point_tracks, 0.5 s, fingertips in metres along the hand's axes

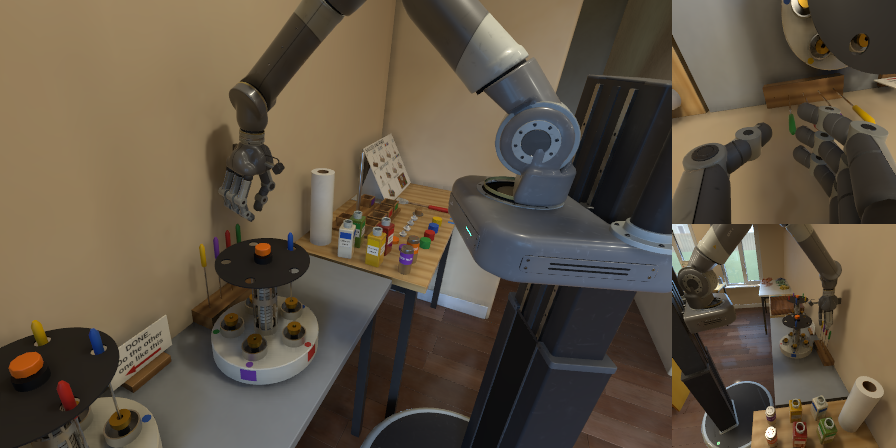R -226 -47 956, -14 86 49, -61 31 -72, 28, tips 0 -27 176, 30 24 178, 0 25 178, -30 24 178. Base. Camera 677, 5 -90 -44
0: (250.4, 162.5, 0.897)
1: (256.4, 202.9, 0.974)
2: (242.1, 207.9, 0.939)
3 thumb: (0.000, -0.027, 0.176)
4 index: (0.030, 0.024, 0.178)
5 middle: (0.000, 0.025, 0.178)
6 ring: (-0.030, 0.024, 0.178)
base: (0.000, 0.000, 0.000)

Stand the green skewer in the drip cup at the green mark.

0: (242.6, 166.7, 0.915)
1: (243.5, 206.1, 0.989)
2: (237.3, 213.1, 0.945)
